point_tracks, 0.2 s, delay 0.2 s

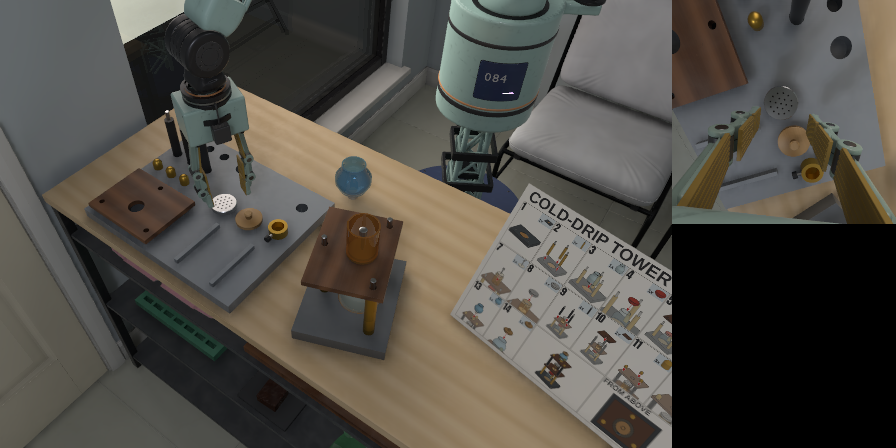R -235 -75 1222, 0 67 74, 88 -35 31, 71. Base. Camera 1774, 1 -67 -74
0: (216.5, 144.4, 1.134)
1: (205.1, 194.9, 1.208)
2: (245.2, 180.9, 1.236)
base: (0.000, 0.000, 0.000)

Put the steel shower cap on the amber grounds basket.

0: (212.0, 146.8, 1.155)
1: (200.3, 196.6, 1.227)
2: (239.4, 182.3, 1.259)
